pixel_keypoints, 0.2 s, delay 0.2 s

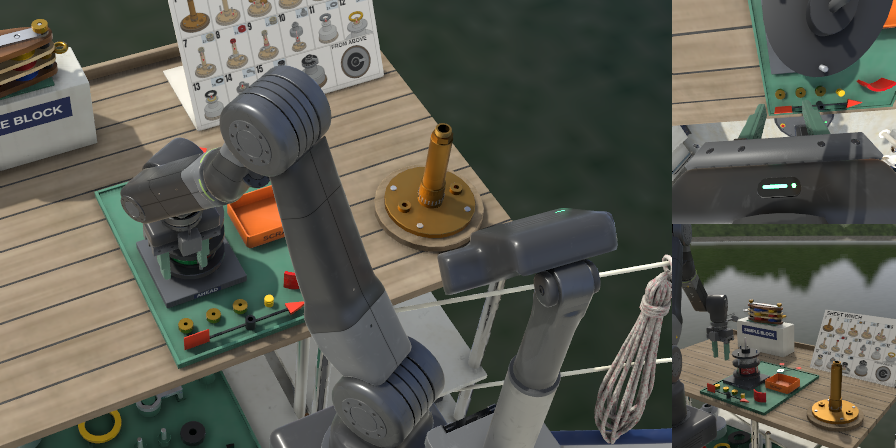R -246 65 1809, -7 65 76, 89 -30 34, 52. Base. Camera 1580, 6 -65 -76

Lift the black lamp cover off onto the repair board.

R346383493328472493370452493 B500500500
